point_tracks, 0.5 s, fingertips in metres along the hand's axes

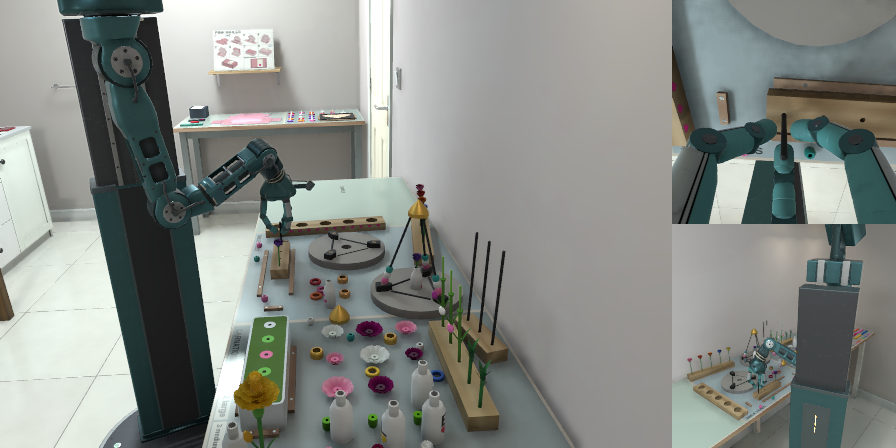R -158 11 1465, 3 93 36, -39 35 -85, 15, tips 0 -16 153, 14 8 152, -14 8 153. Base. Camera 620, -3 -93 -36
0: (276.7, 186.6, 1.422)
1: (282.6, 224.7, 1.481)
2: (276.7, 229.1, 1.450)
3 thumb: (0.000, -0.016, 0.153)
4 index: (0.014, 0.008, 0.152)
5 middle: (-0.014, 0.008, 0.153)
base: (0.000, 0.000, 0.000)

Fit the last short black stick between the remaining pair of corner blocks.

0: (276.6, 186.5, 1.422)
1: (281.4, 225.5, 1.474)
2: (278.0, 228.0, 1.457)
3 thumb: (0.000, -0.007, 0.153)
4 index: (0.006, 0.003, 0.153)
5 middle: (-0.004, 0.003, 0.153)
